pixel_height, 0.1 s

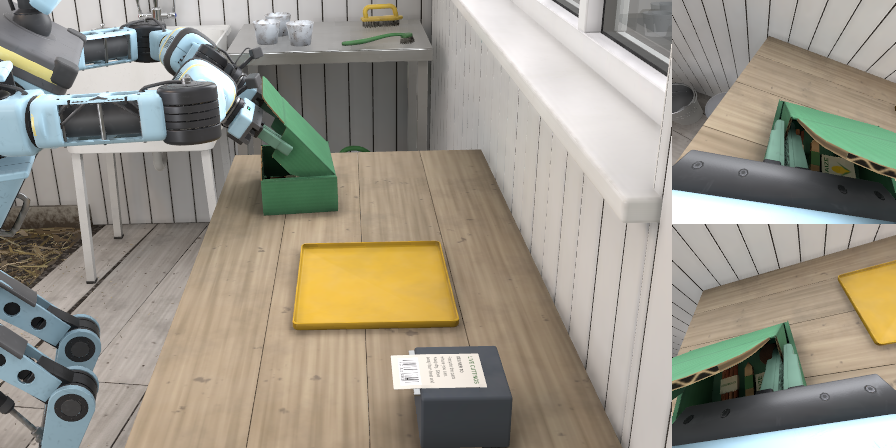R -117 526 1620, 78 62 4, 2 4 -100, 3. L -131 525 1835, 79 61 7, 12 -3 -99, 3. Base. Camera 669, -1 40 92, 100 3 0

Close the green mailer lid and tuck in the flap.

R284146143500500500502 L284117143500501500502 B500500500
